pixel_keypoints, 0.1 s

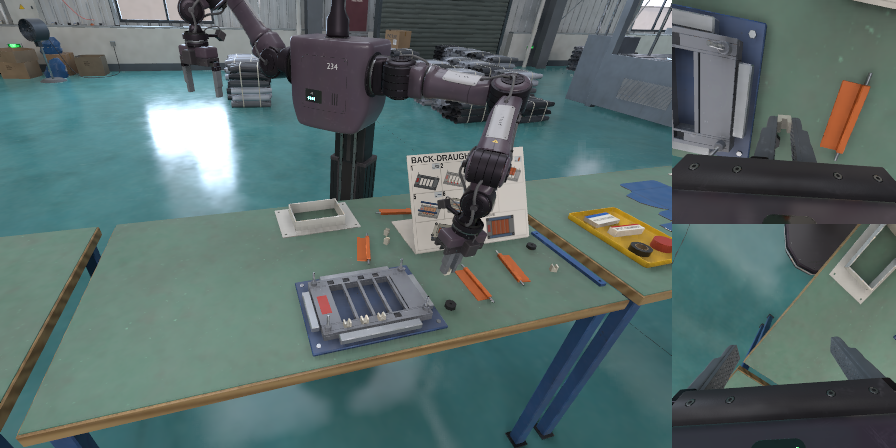R -400 -407 1052, -3 84 54, 87 29 -41, 110. L 290 113 892, -13 80 59, 93 -12 36, 15. Base. Camera 1449, 3 -84 -54

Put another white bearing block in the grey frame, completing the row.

R361234500354295500384304500 L613518464600572466593573472 B500500500
